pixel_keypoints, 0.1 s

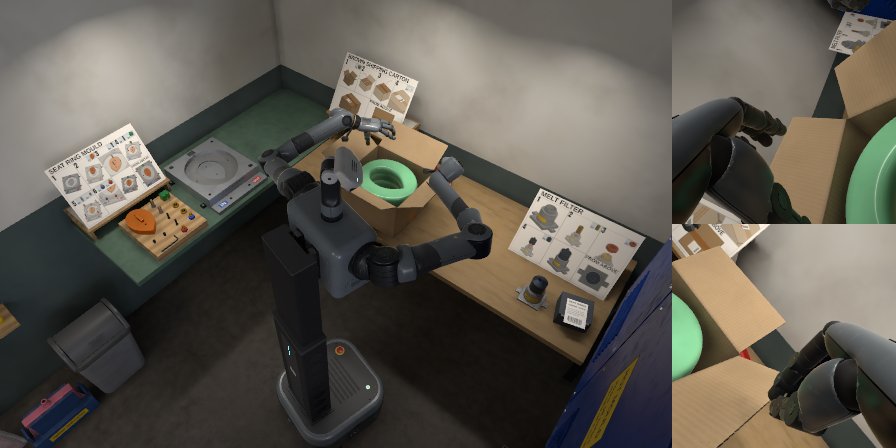R 433 -189 1929, 6 50 86, 26 -84 47, 0, tips 16 41 123, 24 52 124, 6 50 124, -13 52 121. L 194 -371 2108, 45 42 79, -89 22 39, 96, tips 17 13 122, 29 -106 123, 6 -107 125, -18 -107 121. Base. Camera 1694, -2 -66 -75

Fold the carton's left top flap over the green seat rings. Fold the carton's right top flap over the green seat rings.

R613410493607437496607430496t501504499i500498499m500500499r500500500 L528343506526370509550364507t500500500m500500500r500500500 B500500500
